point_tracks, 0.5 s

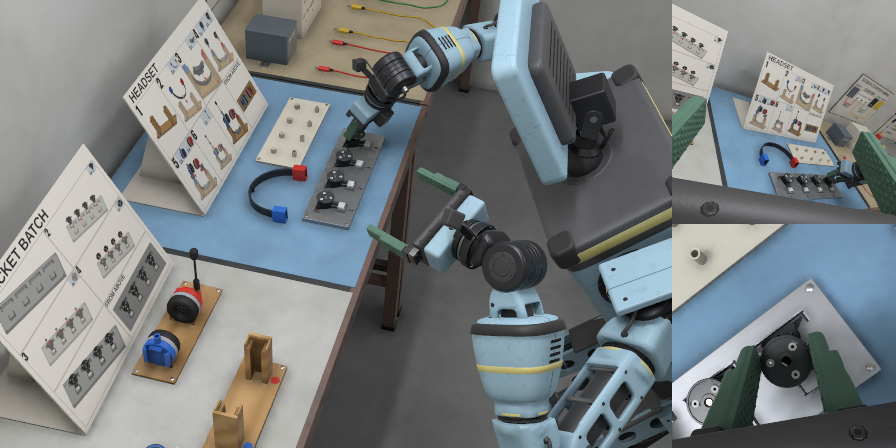R 44 -209 2216, -36 47 81, 64 -50 58, 37. L 97 -30 1496, -72 -42 55, 64 -71 29, 110. Base. Camera 1350, 3 -75 -66
0: (376.4, 97.8, 2.119)
1: (346.9, 134.4, 2.200)
2: (363.0, 123.0, 2.233)
10: (463.3, 237.3, 1.430)
11: (426.4, 172.8, 1.516)
12: (372.6, 234.2, 1.477)
base: (0.000, 0.000, 0.000)

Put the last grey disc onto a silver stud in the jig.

0: (373.0, 99.8, 2.131)
1: (345.1, 135.1, 2.214)
2: (358.4, 125.7, 2.241)
10: (463.4, 237.3, 1.430)
11: (426.5, 172.8, 1.515)
12: (372.6, 234.2, 1.477)
